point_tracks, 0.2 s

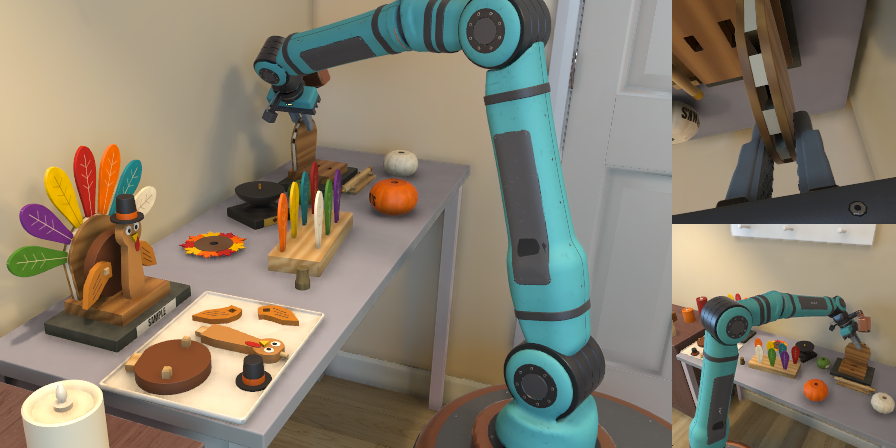R -76 -240 1709, 22 49 84, -93 -15 34, 16. Base. Camera 556, 2 -93 -37
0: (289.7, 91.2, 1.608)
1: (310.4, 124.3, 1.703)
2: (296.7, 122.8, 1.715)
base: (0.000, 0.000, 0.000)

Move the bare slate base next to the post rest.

0: (289.9, 92.2, 1.610)
1: (314.4, 125.7, 1.702)
2: (293.2, 123.3, 1.720)
